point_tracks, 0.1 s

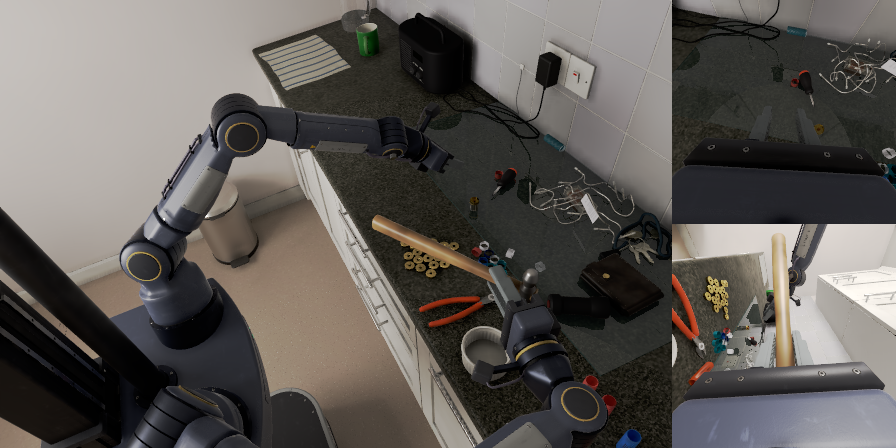R 260 90 741, -19 -69 70, -16 -68 -72, 24. L 279 -153 1101, 75 12 65, 48 58 -66, 34. Camera 844, -17 -68 -72
0: (531.9, 344.0, 0.658)
1: (494.8, 286.6, 0.757)
2: (497.2, 270.7, 0.726)
10: (419.8, 147.8, 1.022)
11: (458.6, 164.7, 1.083)
12: (444.0, 153.7, 1.118)

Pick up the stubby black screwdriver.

0: (532.0, 343.7, 0.658)
1: (495.4, 282.0, 0.748)
2: (496.4, 274.8, 0.734)
10: (444.2, 153.8, 1.017)
11: (479.8, 172.5, 1.081)
12: (464.3, 161.4, 1.116)
